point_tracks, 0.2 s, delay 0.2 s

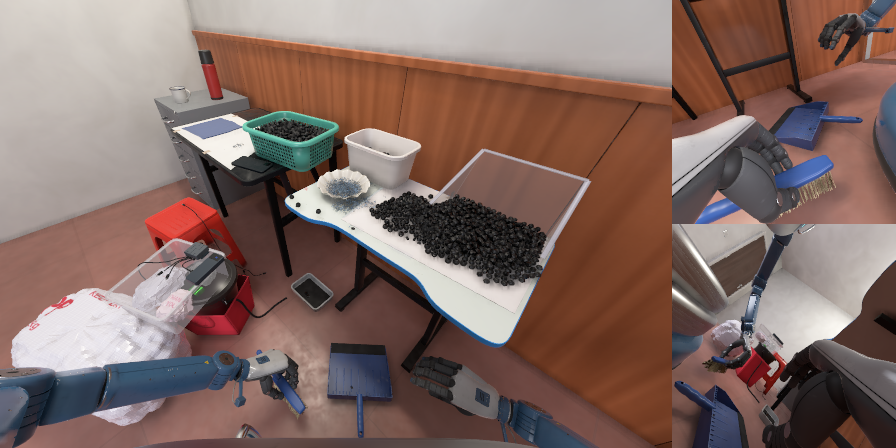R 289 521 826, -62 21 76, -66 -67 -35, 79, tips 21 16 177, 30 117 178, 6 117 178, -18 118 173, -39 121 155. L -176 594 931, 30 85 43, -73 50 -47, 30, tips 21 -37 177, 30 -88 178, 6 -88 178, -18 -87 173, -39 -85 155. Head 0 40. Camera 1160, 0 -76 -65
0: (462.0, 396.3, 0.735)
1: (433.0, 391.8, 0.843)
2: (416.5, 377.9, 0.808)
3: (0.021, 0.016, 0.177)
4: (0.030, 0.117, 0.178)
5: (0.006, 0.117, 0.178)
6: (-0.018, 0.118, 0.173)
7: (-0.039, 0.121, 0.155)
10: (272.9, 366.8, 0.880)
11: (280.6, 392.5, 0.920)
12: (291.9, 381.6, 0.943)
13: (0.021, -0.037, 0.177)
14: (0.030, -0.088, 0.178)
15: (0.006, -0.088, 0.178)
16: (-0.018, -0.087, 0.173)
17: (-0.039, -0.085, 0.155)
head: (0.000, 0.699)

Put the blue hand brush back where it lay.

0: (462.0, 396.3, 0.735)
1: (433.1, 391.8, 0.843)
2: (416.5, 377.9, 0.808)
10: (268.8, 372.6, 0.894)
11: (278.0, 396.3, 0.937)
12: (286.0, 388.8, 0.953)
13: (0.020, -0.070, 0.166)
14: (0.029, -0.069, 0.171)
15: (0.006, -0.081, 0.176)
16: (-0.017, -0.083, 0.171)
17: (-0.039, -0.083, 0.155)
